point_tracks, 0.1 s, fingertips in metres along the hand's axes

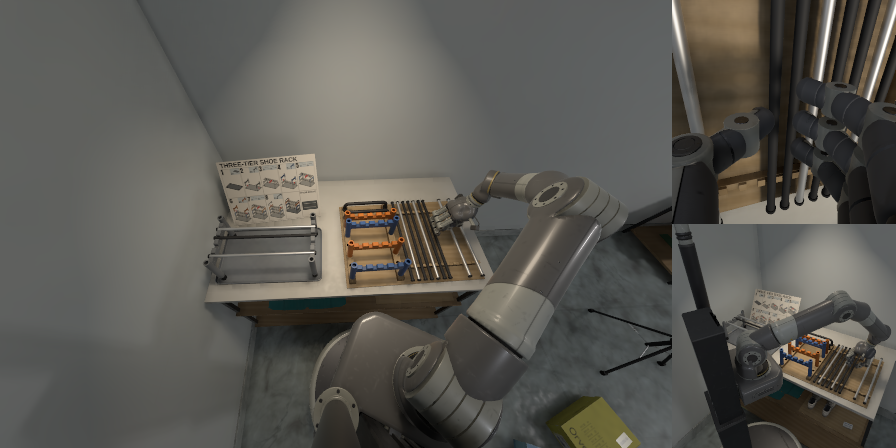R 461 14 987, -32 54 78, -94 -12 -31, 15, tips 0 -21 176, 30 18 178, 0 18 178, -30 18 178. Base. Head 24 57. Camera 912, 0 -55 -83
0: (460.3, 210.1, 0.894)
1: (442.9, 226.5, 0.993)
2: (436.5, 225.6, 0.982)
3 thumb: (0.000, -0.021, 0.176)
4 index: (0.030, 0.018, 0.178)
5 middle: (0.000, 0.018, 0.178)
6 ring: (-0.030, 0.018, 0.178)
base: (0.000, 0.000, 0.000)
head: (0.420, 0.986)

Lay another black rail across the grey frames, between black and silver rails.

0: (459.7, 211.0, 0.898)
1: (442.3, 227.2, 0.997)
2: (436.0, 226.3, 0.986)
4 index: (0.030, 0.019, 0.178)
